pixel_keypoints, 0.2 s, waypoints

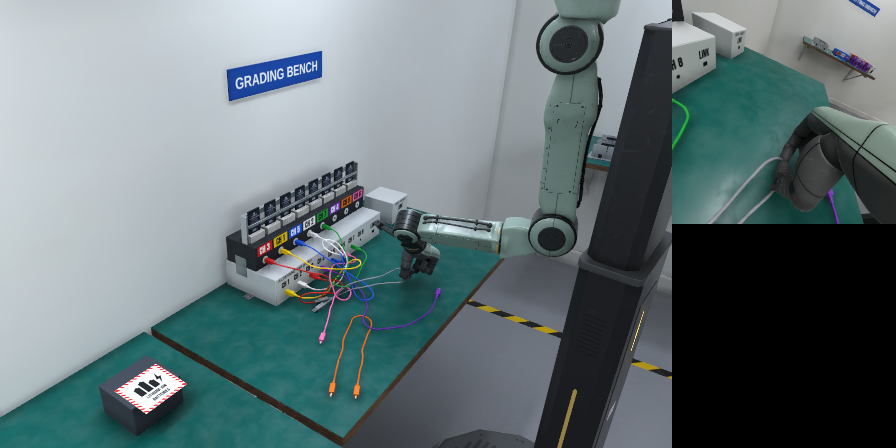R 220 154 1579, -17 83 53, 72 -26 65, 0, tips 24 43 129, 26 58 129, 8 54 76, -14 52 67. Base. Camera 860, 2 -90 -45

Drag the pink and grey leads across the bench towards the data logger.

R589523512576574511580570512t503530481i506475479m500500500r500500500 B500500500
